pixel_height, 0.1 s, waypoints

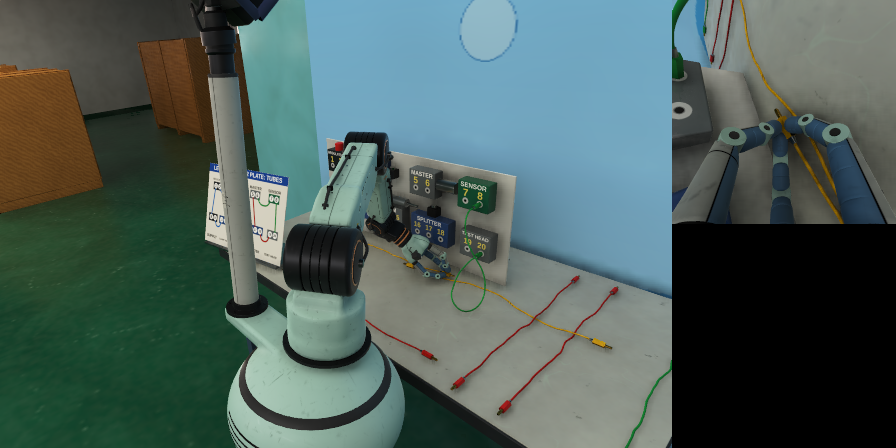R 283 718 1181, 74 63 -23, -51 75 42, 6, tips 0 -12 147, 14 2 144, -8 -1 141. Base. Camera 738, -3 41 91, 100 7 0

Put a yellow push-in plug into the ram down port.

R442267034500500500499t500504498i480496488m522495483 B500500500
